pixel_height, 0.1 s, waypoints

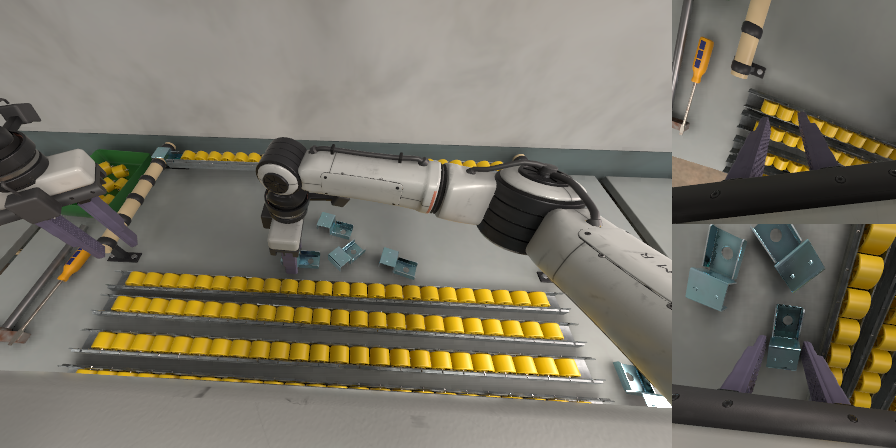R -92 505 276, -8 100 1, -5 0 -100, 51. L -383 388 236, 0 100 1, 89 0 45, 40. Base. Head 3 54. Camera 525, 0 81 58, 100 0 0

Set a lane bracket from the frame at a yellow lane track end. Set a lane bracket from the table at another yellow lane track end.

R296251040500500500500 L139236128500500500500 B500500500 E505499
